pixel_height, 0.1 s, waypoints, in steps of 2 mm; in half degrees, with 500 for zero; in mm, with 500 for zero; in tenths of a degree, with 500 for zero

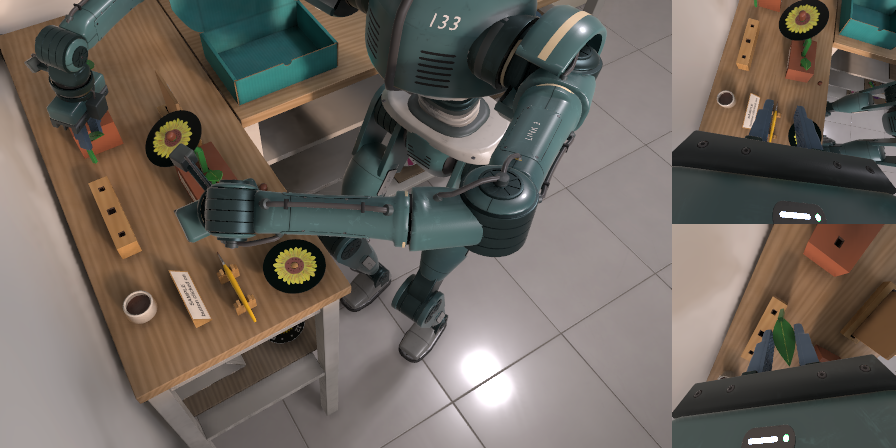R -465 784 743, -14 99 4, 26 0 96, 28. L -188 688 502, -33 76 56, 86 0 51, 30. Base. Camera 1755, 0 82 57, 100 0 0

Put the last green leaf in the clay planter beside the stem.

R079108491500544500499 L211208533500500500500 B500500500
